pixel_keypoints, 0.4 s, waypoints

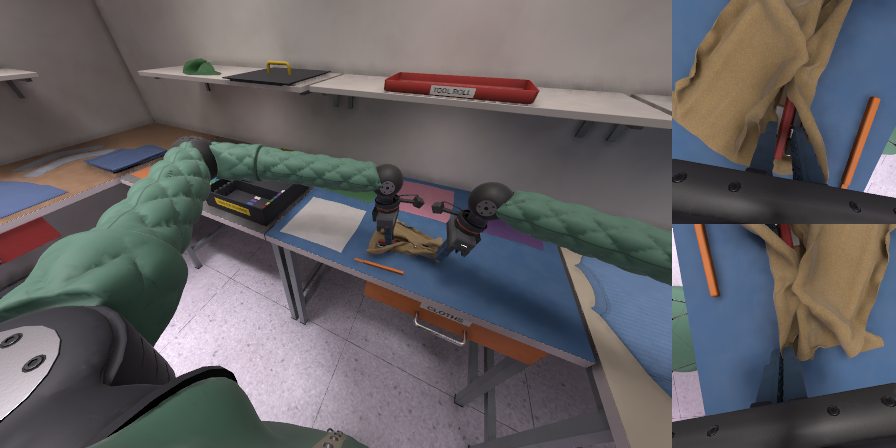R 304 91 655, -23 68 69, 33 -62 72, 2. L 173 48 722, 18 79 59, -36 61 -71, 17. Base. Camera 1300, 0 -76 -65

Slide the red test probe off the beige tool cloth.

R628504500602547505602543496 L550477500552526510553519493 B500500500
